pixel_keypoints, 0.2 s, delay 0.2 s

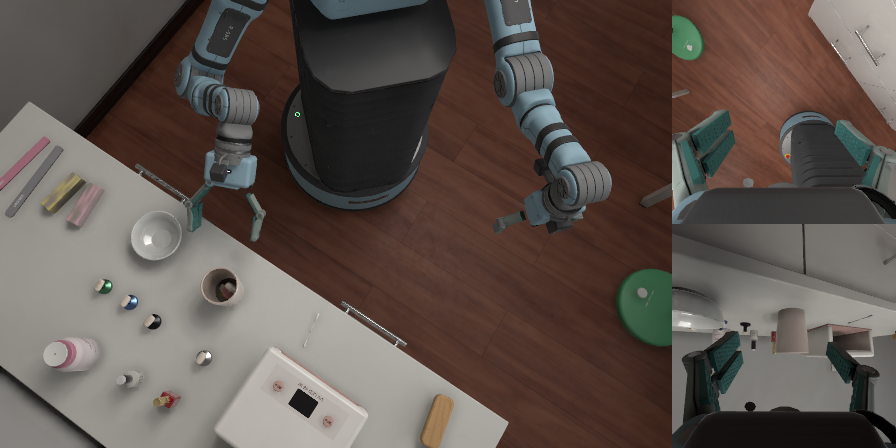R -210 13 951, -16 94 29, 98 18 -5, 104. L 382 -3 1005, 0 26 97, -98 19 -5, 120. Camera 1007, 0 -26 -97

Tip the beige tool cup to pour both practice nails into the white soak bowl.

R414430506367510486430537484 L715470500656506500723486500
